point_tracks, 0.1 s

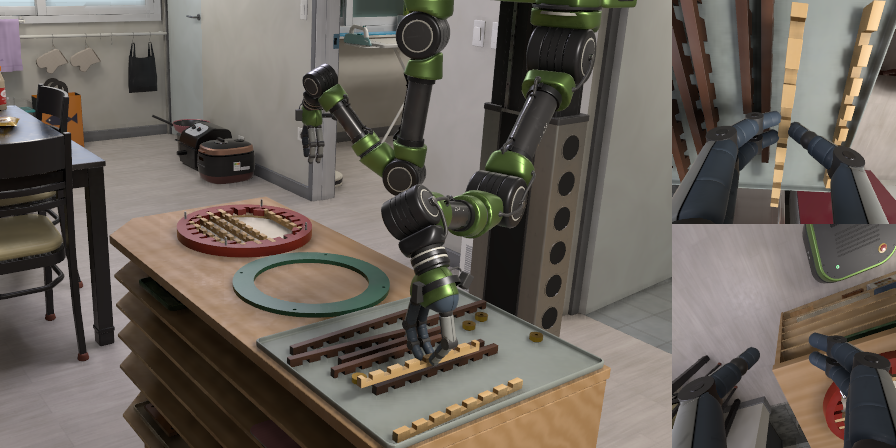R -74 -200 2332, -3 95 32, 34 31 -89, 54, tips 0 -36 145, 12 35 147, -12 35 147. L 154 213 1331, -3 95 32, 56 28 -78, 7, tips 0 12 145, 12 -12 146, -12 -12 146. Base. Camera 1527, 3 -95 -32
0: (310.3, 112.5, 2.294)
1: (305.4, 150.8, 2.365)
2: (313.5, 156.8, 2.299)
3: (0.000, -0.036, 0.145)
4: (0.012, 0.035, 0.147)
5: (-0.012, 0.035, 0.147)
10: (433.8, 285.3, 1.292)
11: (433.9, 356.0, 1.320)
12: (423.2, 349.3, 1.341)
13: (0.000, 0.012, 0.145)
14: (0.012, -0.012, 0.146)
15: (-0.012, -0.012, 0.146)
base: (0.000, 0.000, 0.000)

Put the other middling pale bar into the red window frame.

0: (310.2, 112.6, 2.294)
1: (305.4, 150.9, 2.365)
2: (313.5, 156.8, 2.300)
4: (0.012, 0.035, 0.146)
5: (-0.012, 0.035, 0.146)
10: (413.8, 258.8, 1.347)
11: (412.5, 326.3, 1.377)
12: (406.4, 321.5, 1.394)
13: (0.000, 0.002, 0.140)
14: (0.012, -0.004, 0.143)
15: (-0.012, -0.004, 0.143)
